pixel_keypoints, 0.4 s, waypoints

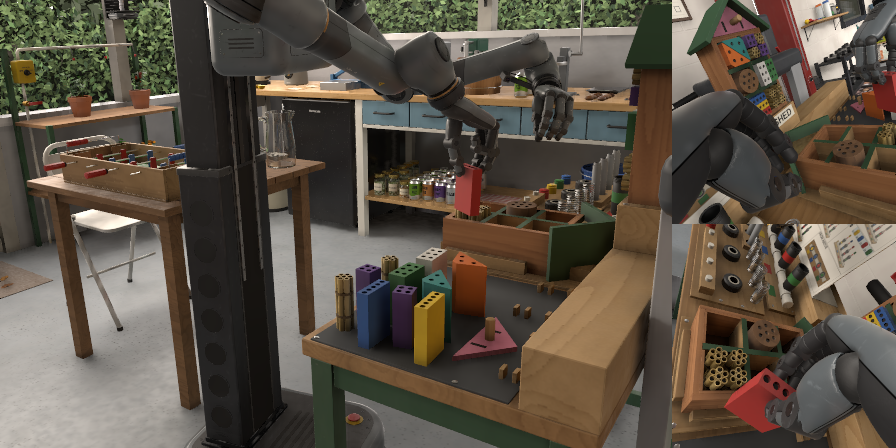R 240 -103 1146, 2 96 28, 94 -12 34, 15, tips 17 31 124, 25 64 125, 6 63 125, -13 40 62. L 446 -197 1368, -24 95 -19, -18 14 97, 10, tips 17 -34 123, 25 -60 124, 6 -60 125, -14 -60 121. Base. Camera 441, -3 -96 -29

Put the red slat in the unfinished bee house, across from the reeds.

R638307537630403540641404528t501506499i500497499m500497499r500500501 L714288500701365498706361503t500500500i500500501m500499500r500500500 B500500500
